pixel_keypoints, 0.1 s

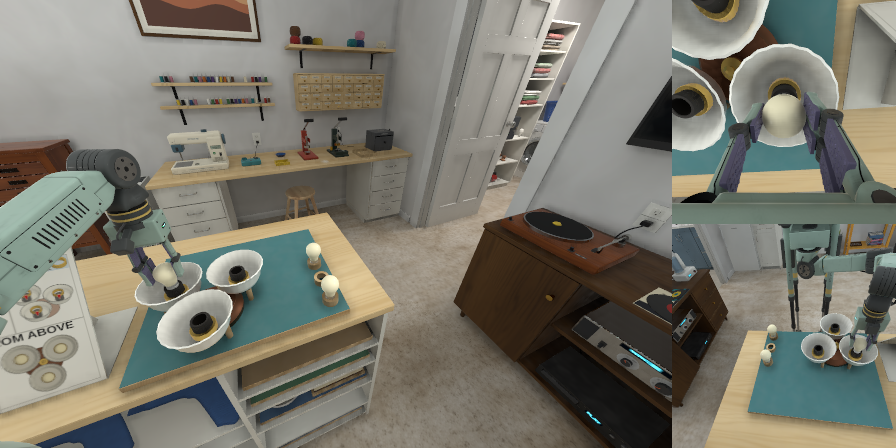R -402 111 525, 1 85 53, -96 16 -24, 44. Base. Camera 529, 0 -84 -54

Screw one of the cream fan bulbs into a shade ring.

R306507504342566502316573506 B500500500
